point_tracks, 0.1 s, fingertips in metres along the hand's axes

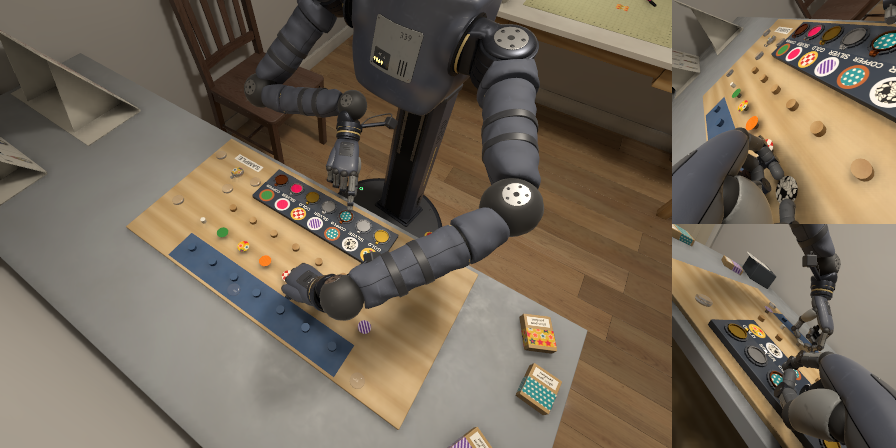R 29 -76 919, -6 80 60, -14 59 -79, 0, tips 33 78 94, 28 110 121, 5 41 64, -10 37 58, -22 37 55. L -55 154 788, -1 54 84, 71 60 -38, 11, tips 17 -27 106, 18 -64 107, 6 -43 71, -10 -41 63, -22 -40 57. Base. Camera 1582, 1 -54 -84
0: (350.3, 150.8, 0.847)
1: (346.8, 191.5, 0.927)
2: (345.9, 195.5, 0.911)
3 thumb: (0.033, 0.078, 0.094)
4 index: (0.028, 0.110, 0.121)
5 middle: (0.005, 0.041, 0.064)
6 ring: (-0.010, 0.037, 0.058)
7 little: (-0.022, 0.037, 0.055)
10: (307.0, 268.9, 0.687)
11: (315.1, 297.2, 0.782)
12: (305.4, 287.6, 0.794)
13 thumb: (0.017, -0.027, 0.106)
14 index: (0.018, -0.064, 0.107)
15 middle: (0.006, -0.043, 0.071)
16 ring: (-0.010, -0.041, 0.063)
17 little: (-0.022, -0.040, 0.057)
base: (0.000, 0.000, 0.000)

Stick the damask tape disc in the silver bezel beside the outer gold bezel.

0: (353.5, 149.6, 0.844)
1: (349.7, 190.5, 0.924)
2: (348.8, 194.6, 0.908)
5 middle: (0.005, 0.040, 0.065)
6 ring: (-0.009, 0.037, 0.059)
7 little: (-0.021, 0.037, 0.055)
10: (306.7, 266.7, 0.679)
11: (314.6, 295.2, 0.774)
12: (305.4, 286.2, 0.785)
13 thumb: (0.017, -0.028, 0.106)
14 index: (0.018, -0.062, 0.107)
15 middle: (0.006, -0.043, 0.070)
17 little: (-0.021, -0.040, 0.056)
